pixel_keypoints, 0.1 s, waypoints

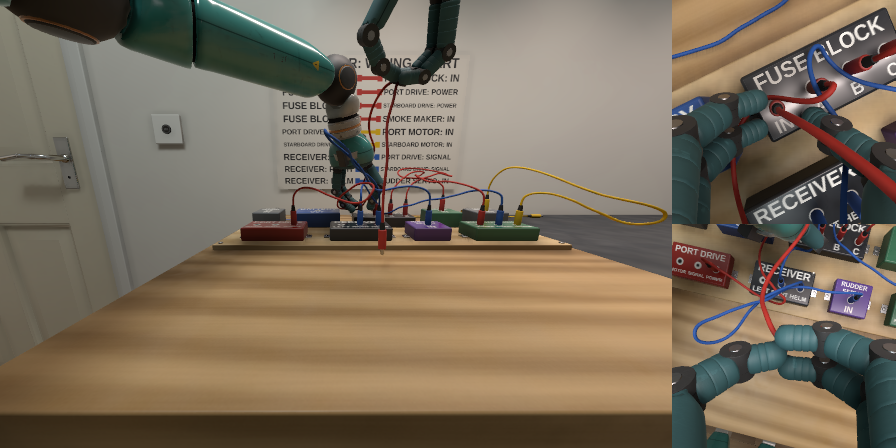R 77 -178 286, -14 79 59, 96 -4 27, 0, tips 0 -7 129, 12 3 130, -12 3 131. L 55 -44 493, 24 82 52, 87 6 -49, 23, tips 0 21 145, 12 -19 146, -12 -19 147. Base. Head 0 13. Camera 125, 0 -98 -22

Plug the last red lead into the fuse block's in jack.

R596107503552290501566293502t500504497i500498498m500496498 L510383482530466487515465481t500500500i500500500m500500499 B500500500 E498499
